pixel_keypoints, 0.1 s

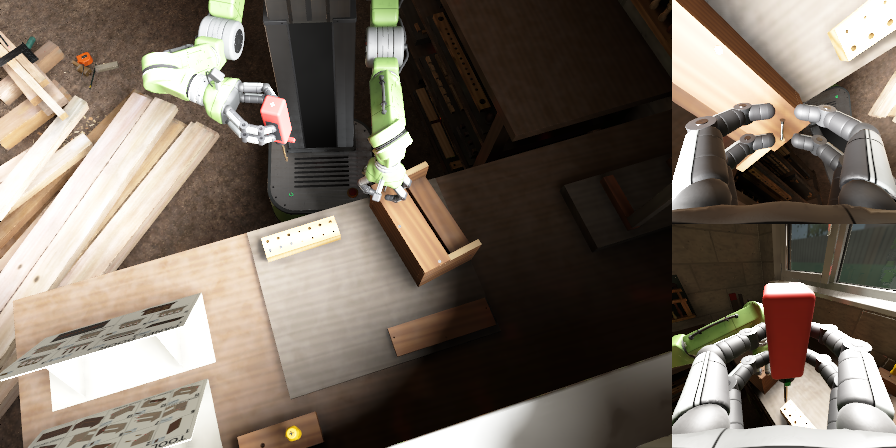R -125 -210 1069, 92 39 -3, -38 85 -36, 35, tips 19 -22 144, 18 28 147, -18 28 147, -18 -22 144. L 122 -85 1355, 2 38 92, -94 -31 15, 18, tips 18 17 130, 18 -17 131, -18 -17 131, -18 17 131. Base. Camera 2208, -2 -38 -92

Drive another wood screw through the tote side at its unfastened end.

R385311500442333497434356502t500536479i499445464m499446465r499548469 L549417502t500500500i500500500m500500500r500500500 B500500500
